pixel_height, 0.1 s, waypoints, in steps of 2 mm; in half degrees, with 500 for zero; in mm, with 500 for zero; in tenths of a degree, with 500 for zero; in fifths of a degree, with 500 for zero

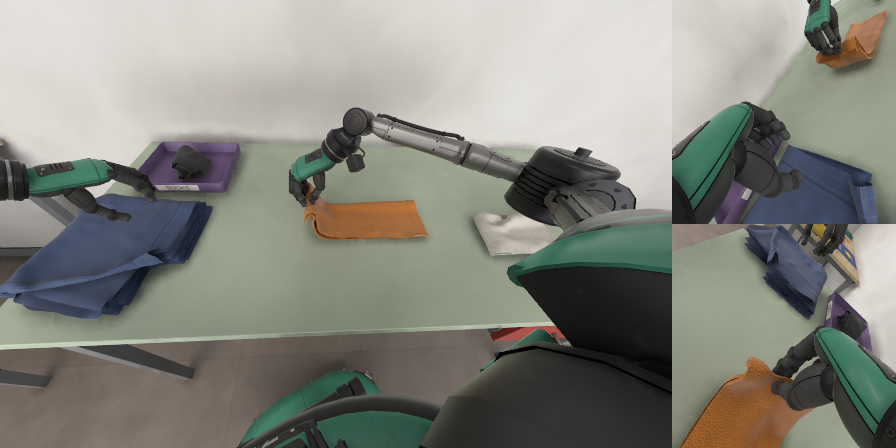R -51 393 412, -4 100 -1, -100 -4 -8, 4, tips 14 35 124, 22 54 127, 6 55 126, -13 50 123, -28 49 109. L -388 344 325, 21 95 22, -63 31 -71, 42, tips 15 -18 124, 21 -75 125, 4 -76 125, -13 -75 122, -28 -78 109. Base. Head -26 43. Camera 1292, 4 76 65, 100 -5 0

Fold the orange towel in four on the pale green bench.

R313194458501500499496t507545475i497472486m499485492r500498499l500500500 L135205474500500500501t500500500i500500501m500499500r500501500 E501500
